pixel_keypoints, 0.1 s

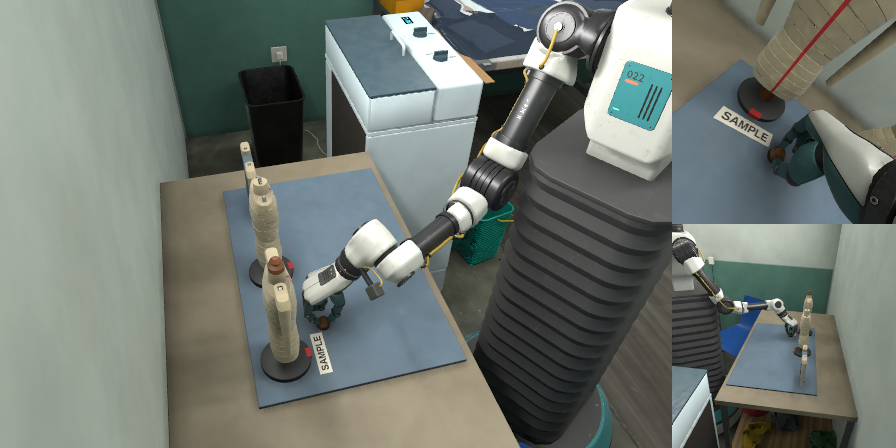R -28 201 1175, 1 73 68, -98 13 -13, 7, tips 16 30 123, 16 61 124, 7 43 73, -10 40 65, -21 39 58. Base. Camera 979, 0 -73 -68

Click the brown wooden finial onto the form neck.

R485584500493637500478640500t499496501i498506501m500500502r500500501l500500501 B500500500
